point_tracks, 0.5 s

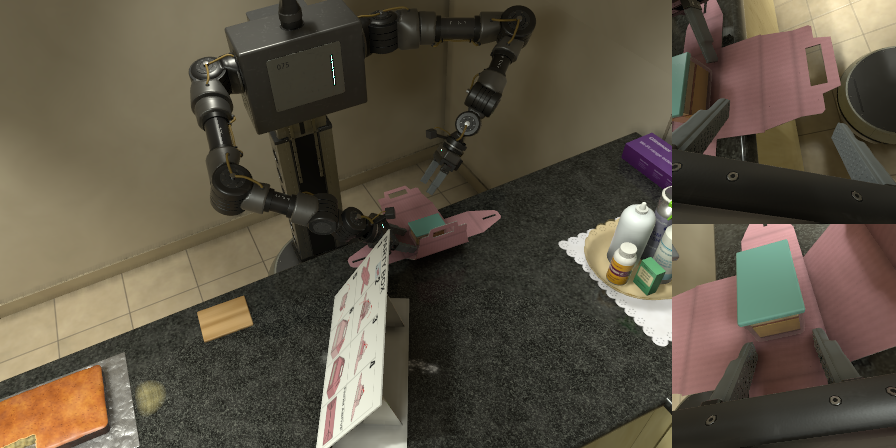R 196 45 1596, 80 21 57, 31 66 -68, 60. L 273 -117 1707, -51 81 29, 0 -33 94, 110. Camera 1217, -10 -69 -72
0: (372.8, 230.6, 1.527)
1: (400.1, 229.6, 1.623)
2: (411.5, 249.3, 1.569)
10: (450.1, 149.1, 1.672)
11: (423.9, 177.7, 1.768)
12: (430.6, 189.6, 1.646)

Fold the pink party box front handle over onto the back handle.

0: (373.0, 231.6, 1.530)
1: (400.0, 230.7, 1.626)
2: (411.4, 250.5, 1.572)
10: (430.6, 165.2, 1.685)
11: (405.5, 192.6, 1.781)
12: (410.8, 205.6, 1.658)
